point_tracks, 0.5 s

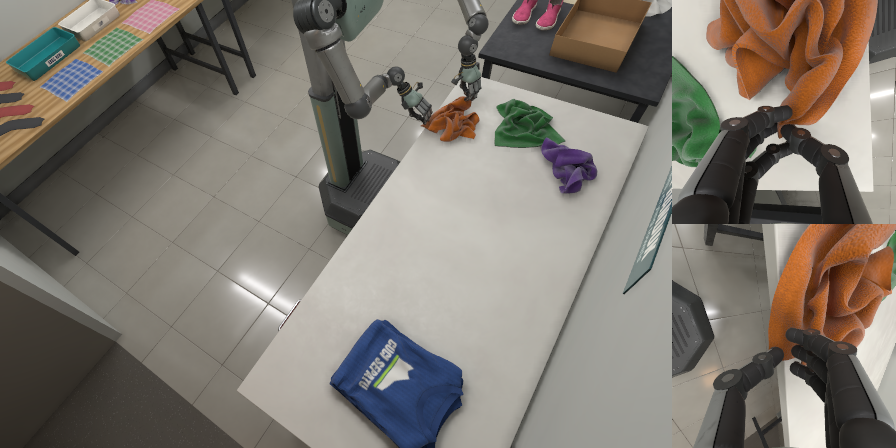R 389 -467 1936, 60 65 47, 60 2 -80, 8, tips 0 -9 143, 23 11 146, 0 16 148, -23 13 145. L 579 -556 1894, 25 65 72, -52 -54 66, 1, tips 0 5 144, 23 0 143, 0 -14 149, -23 8 141. Base. Camera 2266, -14 -52 -84
0: (408.8, 96.4, 1.880)
1: (420.5, 118.2, 1.947)
2: (425.3, 117.1, 1.925)
3: (0.000, -0.009, 0.143)
4: (0.023, 0.011, 0.146)
5: (0.000, 0.016, 0.148)
6: (-0.023, 0.013, 0.145)
10: (467.8, 69.9, 1.808)
11: (466.9, 93.9, 1.901)
12: (470.4, 95.6, 1.887)
13: (0.000, 0.005, 0.144)
14: (0.023, 0.000, 0.143)
15: (0.000, -0.014, 0.149)
16: (-0.023, 0.008, 0.141)
base: (0.000, 0.000, 0.000)

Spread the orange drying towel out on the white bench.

0: (409.9, 93.4, 1.861)
1: (415.6, 115.9, 1.953)
2: (428.0, 114.6, 1.904)
3: (0.000, -0.033, 0.145)
4: (0.023, 0.031, 0.147)
5: (0.000, 0.031, 0.147)
6: (-0.023, 0.032, 0.146)
10: (467.8, 69.8, 1.808)
11: (467.0, 93.9, 1.901)
12: (470.3, 95.5, 1.888)
13: (0.000, -0.015, 0.131)
14: (0.023, 0.003, 0.141)
15: (0.000, 0.008, 0.140)
